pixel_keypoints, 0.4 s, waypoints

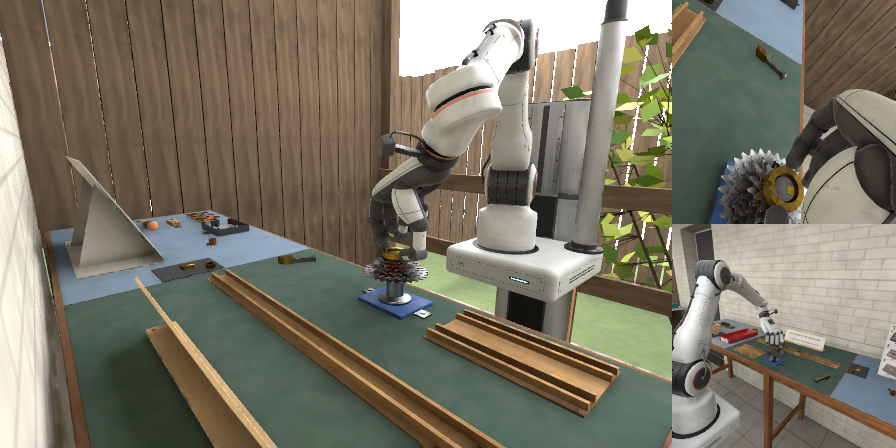R 109 60 680, 3 97 22, -40 -19 90, 27, tips 24 33 154, 24 100 156, 9 62 104, -14 57 92, -30 56 81. Base. Camera 302, -2 -97 -22

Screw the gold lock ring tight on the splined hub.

R559449500569548523548545480t500500500i500500500m500500501r500500502l500500502 B500500500
